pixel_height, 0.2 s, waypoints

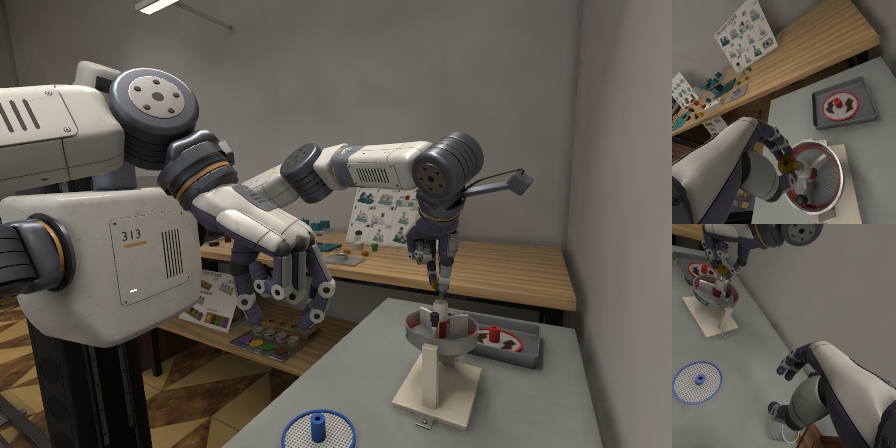R -63 141 324, 0 100 0, 100 0 -10, 39, tips 15 20 124, 24 74 125, 6 74 125, -10 40 66, -22 39 59. L 172 192 546, 0 100 0, -9 0 -100, 21, tips 15 -29 124, 24 -65 125, 6 -65 125, -10 -43 56, -22 -42 51. Base. Camera 393, -1 15 99, 100 4 0

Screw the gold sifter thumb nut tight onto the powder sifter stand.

R280312251500500500499t500500500i500500500m500500500r500500499l501500499 L441283196500500500485t501484495i499507498m500508497r500500500l501500500 B500500500
